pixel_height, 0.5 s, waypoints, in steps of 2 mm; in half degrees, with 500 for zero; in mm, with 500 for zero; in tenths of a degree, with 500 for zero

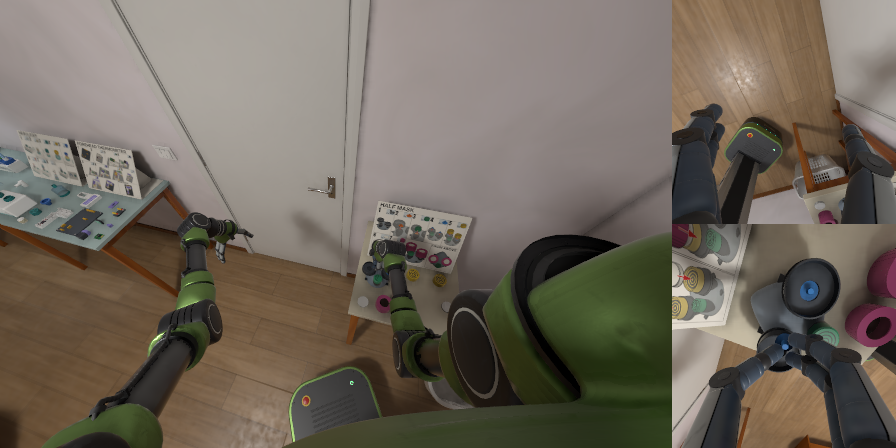R 185 924 490, -1 100 -2, 27 -2 -96, 3, tips 0 -9 145, 12 13 147, -12 8 146. L -419 802 507, -1 100 4, 63 -3 78, 126, tips 0 75 145, 12 -74 147, -12 -74 147. Base. Camera 1832, 0 79 62, 100 0 0

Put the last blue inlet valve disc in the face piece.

R368264448501492500498t500501500i500498499m500501500 L235246515 B500500500
